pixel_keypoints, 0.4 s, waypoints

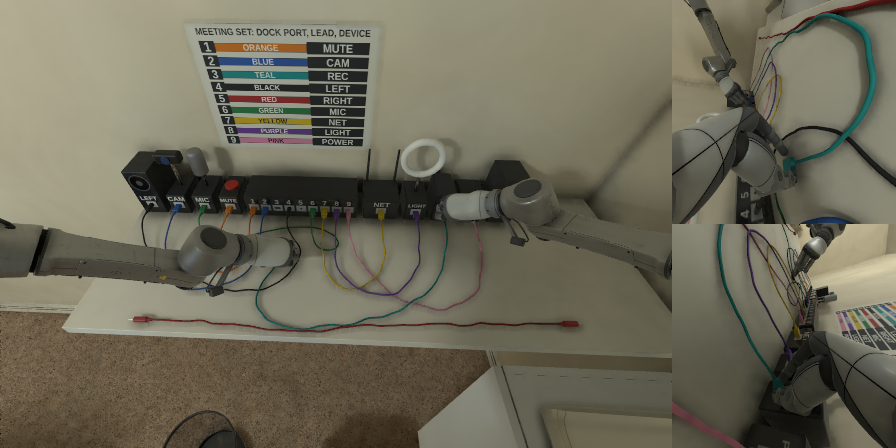R 301 -21 825, -1 8 100, -100 -4 0, 4, tips 16 37 134, 17 65 136, 7 49 68, -11 47 60. L -134 81 768, 3 6 100, -100 -3 3, 14, tips 15 -29 134, 16 -72 135, 7 -47 75, -11 -43 70. Base. Head 0 47. Camera 632, 0 -68 -73

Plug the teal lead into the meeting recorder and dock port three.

R625477510609484508604485509t504534484i507464481m500500500r500500500 L435540479441538482452538482t500499500i500501500m499500502r500500501 B500500500 E500500
